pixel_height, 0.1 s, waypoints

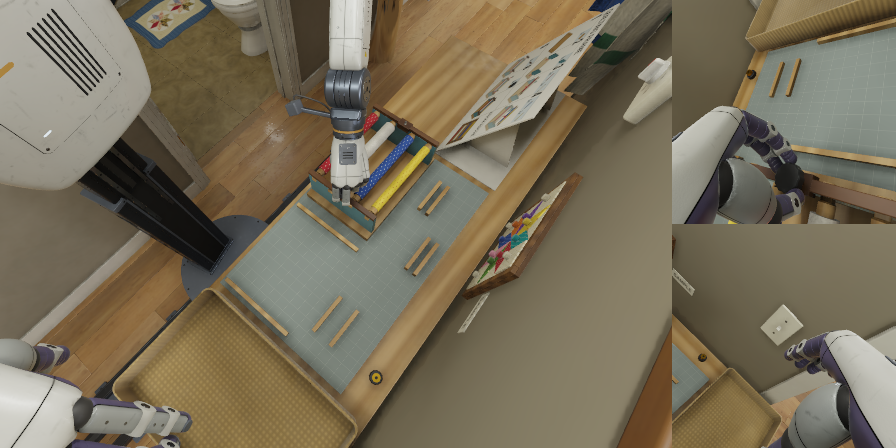R -178 282 -27, 0 100 0, 90 0 -44, 96, tips 15 -12 123, 21 106 124, 4 106 125, -13 107 122, -28 104 102. L 1 664 347, 0 100 1, -2 -1 100, 22, tips 15 -29 124, 23 -66 125, 6 -65 125, -10 -43 56, -22 -42 51. Base. Camera 802, -2 93 37, 100 2 0

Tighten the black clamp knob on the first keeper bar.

R111390519t500500500 L340188137500508500485t501484495i499507498m500510496r500500500l501501501 B500499500
